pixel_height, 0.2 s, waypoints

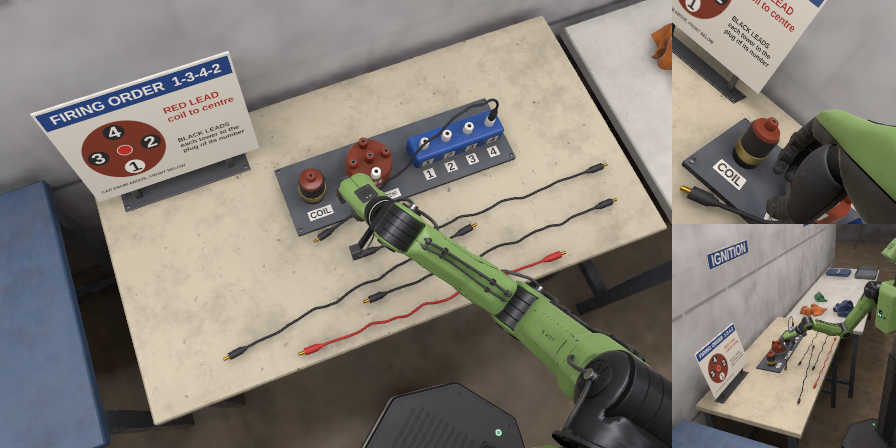R 26 1119 412, -7 99 12, -49 -14 86, 24, tips 15 28 125, 23 66 126, 6 66 125, -10 40 66. Base. Camera 1242, 0 95 32, 100 0 0

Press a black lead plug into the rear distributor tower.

R344210086493496490501t501500500i500500500m500500500r500500500 B500500500
